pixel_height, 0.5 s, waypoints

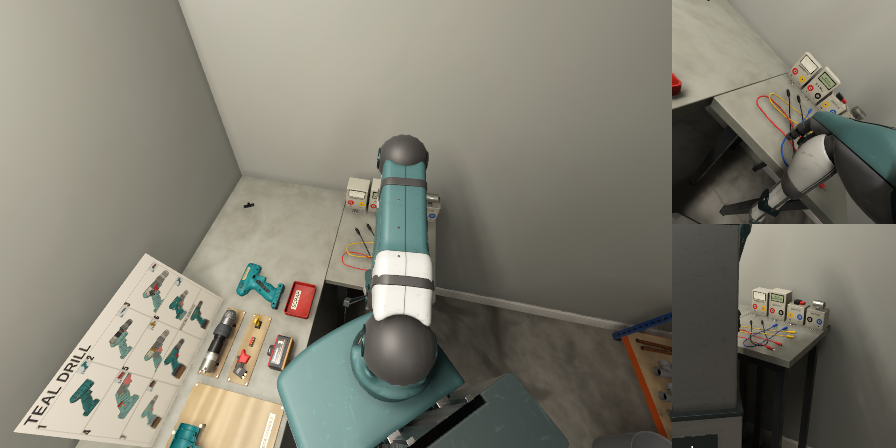R 112 888 387, 0 100 0, 11 0 99, 72, tips 15 -12 123, 16 105 124, 6 44 75. Base. Camera 950, 0 80 60, 100 0 0

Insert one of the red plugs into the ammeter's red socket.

R368290062500500500499t500500500i500500500m500499501 B533497399
